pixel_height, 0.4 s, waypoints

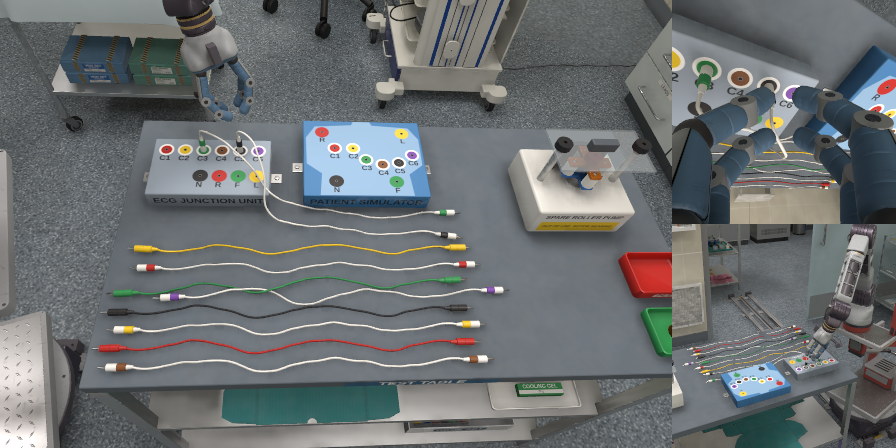R -148 639 672, 28 93 -22, 86 -15 49, 13, tips 18 -14 147, 18 14 147, -18 15 147, -18 -15 146. Base. Camera 767, 6 84 55, 100 -8 0

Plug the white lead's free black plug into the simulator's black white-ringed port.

R247097159527521491499t500500500i500500500m500500500r500499500
